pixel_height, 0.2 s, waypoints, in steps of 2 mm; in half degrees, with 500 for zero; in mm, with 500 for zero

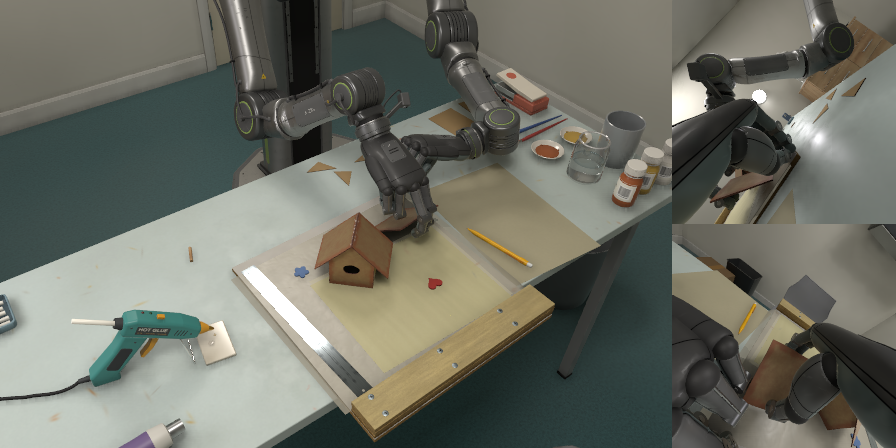R 128 772 861, 6 99 -9, 56 -10 -82, 71, tips 18 11 147, 28 100 149, 7 100 149, -12 48 79, -25 47 71. L 117 795 972, -57 71 -42, 77 64 2, 0, tips 17 -56 145, 28 -62 149, 8 -64 151, -11 -49 73, -26 -48 66. Camera 1557, 0 68 74, 100 0 0

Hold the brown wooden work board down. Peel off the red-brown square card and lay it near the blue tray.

R405217392501498501517t500490500i500510500m500510500r500500500l500500500 L393190379500500500501t501504501i500502499m499504498r499499498l501499498
